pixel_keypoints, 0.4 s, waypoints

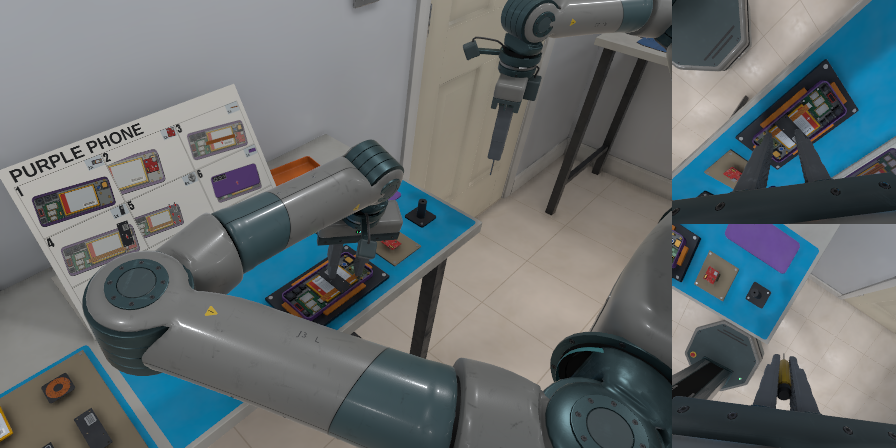R 317 -146 1000, 0 75 66, 40 -60 69, 14. L 16 79 897, -12 58 81, -98 7 -20, 36. Base. Camera 1545, 0 -75 -66

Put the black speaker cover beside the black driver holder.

R672306501657392505658385495 L529527488497588480519565500 B500500500
